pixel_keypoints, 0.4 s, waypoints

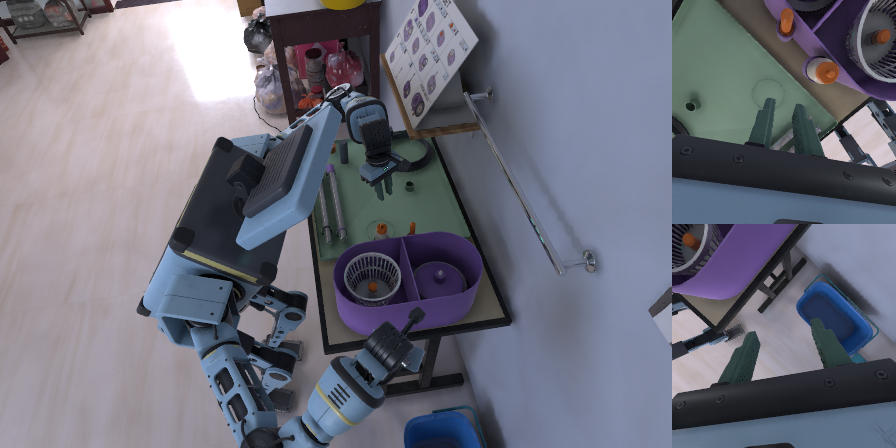R 147 294 1029, 23 32 92, 89 31 -33, 60. L 142 -90 1316, 19 69 69, -78 54 -32, 22. Base. Camera 1959, -7 -63 -77

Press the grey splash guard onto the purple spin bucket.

R557686500 L542377599551427587557414591 B500500500
